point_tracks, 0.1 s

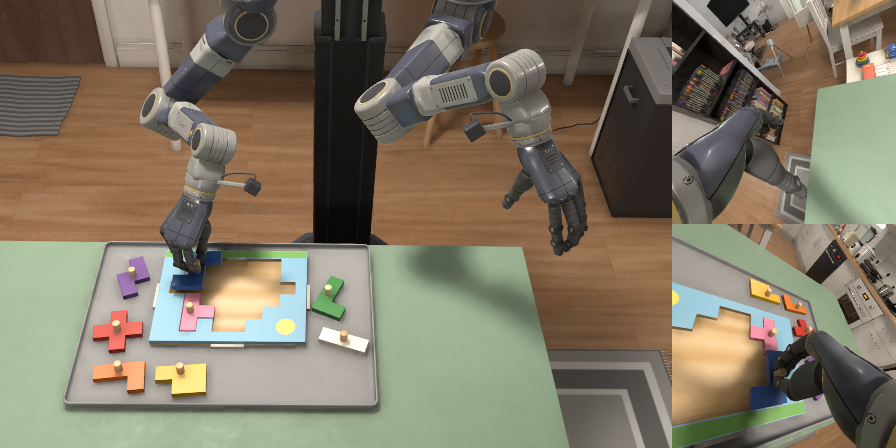R -270 74 1509, -3 70 71, -48 62 -63, 5, tips 15 34 124, 24 56 126, 6 54 125, -10 42 56, -22 42 51. L 311 0 1234, -3 70 71, -58 -59 56, 96, tips 15 12 123, 21 -106 124, 4 -106 125, -13 -107 122, -28 -104 102. Base. Camera 1990, 3 -70 -71
0: (187.9, 217.5, 1.424)
1: (198.4, 257.5, 1.517)
2: (190.7, 266.0, 1.501)
3: (0.015, 0.034, 0.124)
4: (0.024, 0.056, 0.126)
5: (0.006, 0.054, 0.125)
6: (-0.010, 0.042, 0.056)
7: (-0.022, 0.042, 0.051)
10: (550.2, 165.5, 1.149)
11: (507.2, 201.6, 1.267)
12: (560.3, 245.5, 1.202)
13: (0.015, 0.012, 0.123)
14: (0.021, -0.106, 0.124)
15: (0.004, -0.106, 0.125)
16: (-0.013, -0.107, 0.122)
17: (-0.028, -0.104, 0.102)
base: (0.000, 0.000, 0.000)

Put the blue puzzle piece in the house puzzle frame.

0: (187.7, 218.0, 1.425)
1: (197.6, 259.1, 1.517)
2: (191.4, 265.7, 1.504)
3: (0.016, 0.043, 0.122)
4: (0.023, 0.051, 0.124)
5: (0.006, 0.050, 0.123)
6: (-0.010, 0.042, 0.057)
7: (-0.021, 0.041, 0.052)
10: (550.2, 165.4, 1.149)
11: (507.1, 201.5, 1.267)
12: (560.2, 245.4, 1.202)
